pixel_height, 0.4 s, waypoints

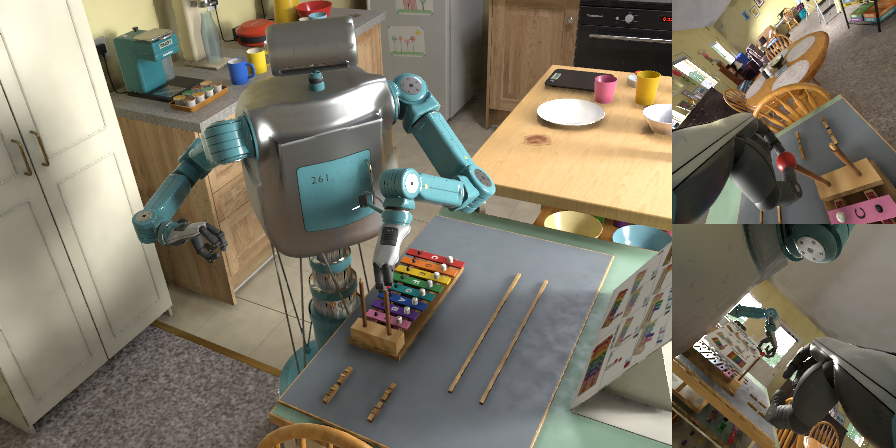R -366 918 1315, 67 65 -36, 57 -76 -31, 11, tips 17 28 107, 18 65 108, 6 43 74. L 25 896 1124, 0 100 -1, 28 1 96, 12, tips 17 -28 107, 18 -64 108, 7 -45 62. Base. Camera 1098, -5 54 84, 100 9 0

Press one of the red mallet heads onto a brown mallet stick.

R222255180500500500501t500499500i500501500m500500500 L386287194500500500488t502485492i503516493m500500500 B500500500
